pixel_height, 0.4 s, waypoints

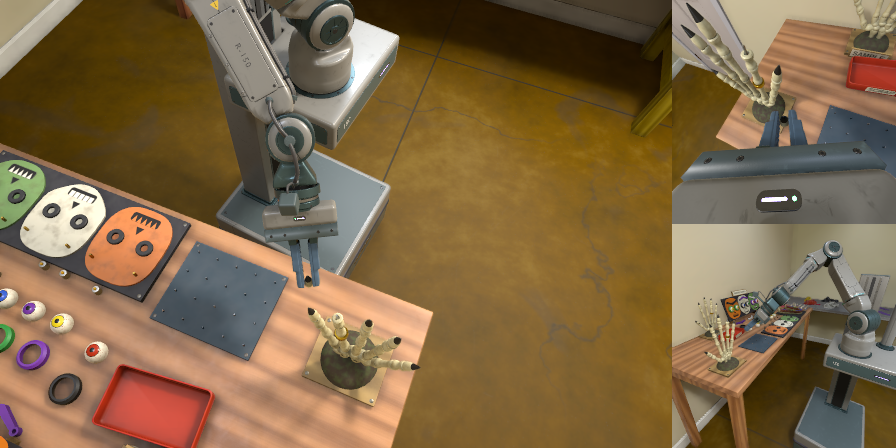R -22 697 277, 12 69 -71, -99 7 -9, 13. Base. Camera 871, 3 88 48, 100 -3 0

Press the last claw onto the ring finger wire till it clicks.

R327280229500533496487 B500500500
